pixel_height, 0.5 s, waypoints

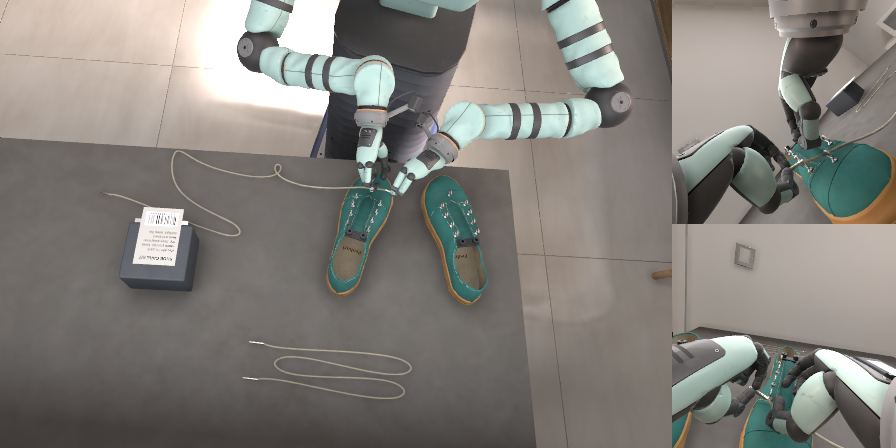R 144 924 475, 37 79 -48, -54 -24 -81, 7, tips 14 26 90, 15 53 92, 5 37 63. L 171 933 454, -44 77 -46, 50 64 58, 0, tips 14 -32 91, 16 -44 92, 6 -37 56. Base. Camera 1014, 6 92 39, 100 -6 0

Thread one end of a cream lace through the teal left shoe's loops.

R383187085501500502499t500500501i500500500m500500499 L393195082500500500500t501497499i501503499m500500500 B500500500
